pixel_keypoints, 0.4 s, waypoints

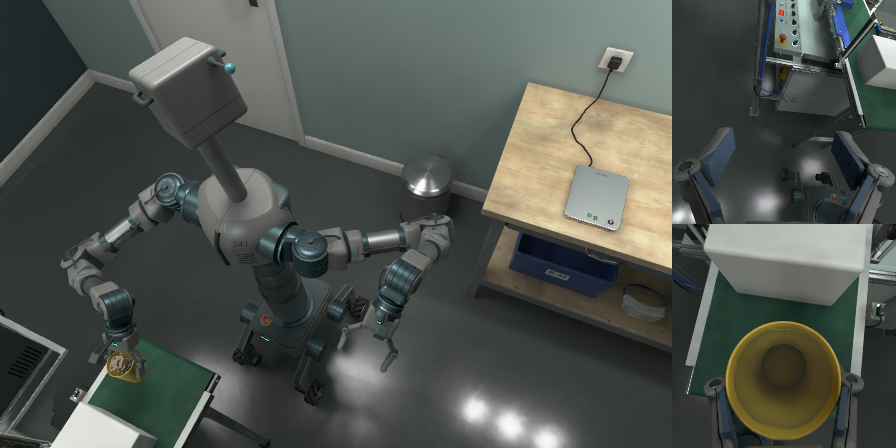R -561 391 1325, -6 88 47, -97 -16 18, 68. L 58 307 1124, -41 88 25, -89 -44 10, 96. Base. Camera 1424, -9 -49 -86

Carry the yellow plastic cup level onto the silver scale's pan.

R285662500305719500279710499 L547634500 B499501506
